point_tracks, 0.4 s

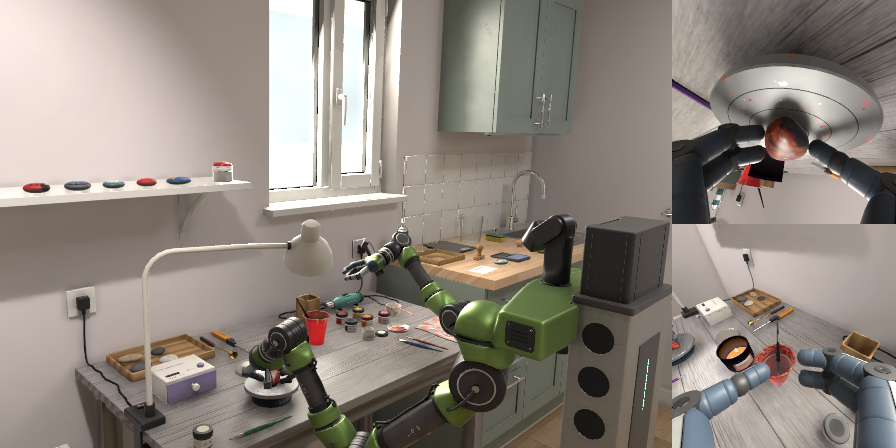R 29 186 1931, -90 44 3, -5 -17 98, 26, tips 0 -22 130, 12 21 131, -12 21 131. L -173 428 1535, 7 67 74, -100 7 3, 41, tips 0 32 130, 12 -26 130, -12 -26 131. Camera 1490, 2 -99 -17
0: (374.5, 261.4, 1.928)
1: (343.8, 278.4, 1.909)
2: (342.9, 274.9, 1.954)
3: (0.000, -0.022, 0.130)
4: (0.012, 0.021, 0.131)
5: (-0.012, 0.021, 0.131)
10: (265.2, 356.9, 1.446)
11: (261.2, 379.0, 1.536)
12: (283.4, 377.6, 1.534)
13: (0.000, 0.032, 0.130)
14: (0.012, -0.026, 0.130)
15: (-0.012, -0.026, 0.131)

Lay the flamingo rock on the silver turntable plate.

0: (374.6, 261.4, 1.928)
1: (343.9, 278.3, 1.909)
2: (343.0, 274.8, 1.954)
3: (0.000, -0.022, 0.129)
10: (265.4, 356.8, 1.446)
11: (259.0, 379.0, 1.536)
12: (285.9, 377.4, 1.534)
13: (0.000, 0.037, 0.135)
14: (0.012, -0.034, 0.133)
15: (-0.012, -0.034, 0.134)
